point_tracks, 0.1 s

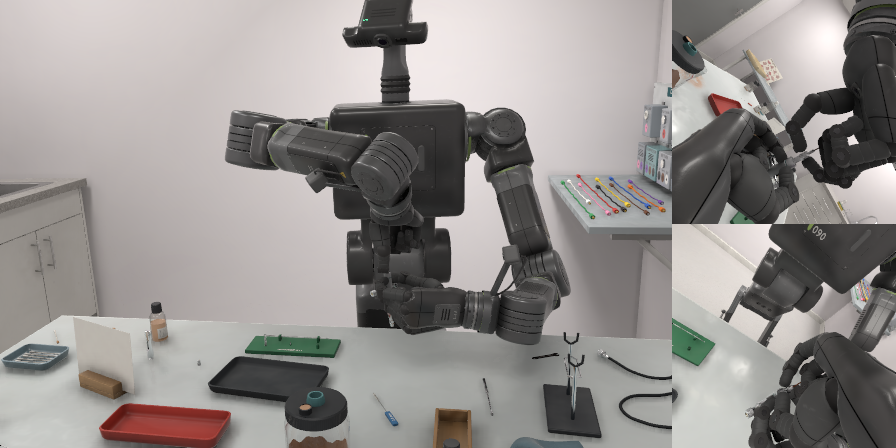R 81 75 987, 4 95 31, 22 -31 93, 1, tips 17 34 105, 20 55 108, 7 45 63, -10 43 56, -22 41 51. L 75 89 993, -70 -31 64, 71 -20 68, 0, tips 18 -35 106, 19 -55 108, 7 -45 63, -10 -43 56, -22 -42 51. Base. Camera 502, -4 -97 -24
0: (384.8, 197.7, 0.950)
1: (384.6, 272.1, 0.977)
2: (386.6, 267.1, 0.997)
3: (0.017, 0.034, 0.105)
4: (0.020, 0.055, 0.108)
5: (0.007, 0.045, 0.063)
6: (-0.010, 0.043, 0.056)
7: (-0.022, 0.041, 0.051)
10: (441.6, 308.0, 0.916)
11: (385.5, 276.6, 1.000)
12: (377.4, 279.8, 0.986)
13: (0.018, -0.035, 0.106)
14: (0.019, -0.055, 0.108)
15: (0.007, -0.045, 0.063)
16: (-0.010, -0.043, 0.056)
17: (-0.022, -0.042, 0.051)
base: (0.000, 0.000, 0.000)

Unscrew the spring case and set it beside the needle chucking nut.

0: (382.2, 197.0, 0.950)
1: (380.7, 272.1, 0.975)
2: (390.5, 266.6, 0.994)
3: (0.017, 0.031, 0.106)
4: (0.019, 0.062, 0.108)
5: (0.007, 0.044, 0.067)
6: (-0.010, 0.042, 0.058)
7: (-0.022, 0.040, 0.053)
10: (441.3, 307.9, 0.916)
11: (385.3, 276.5, 1.000)
12: (377.2, 279.7, 0.986)
13: (0.021, -0.055, 0.094)
14: (0.024, -0.034, 0.090)
16: (-0.010, -0.042, 0.057)
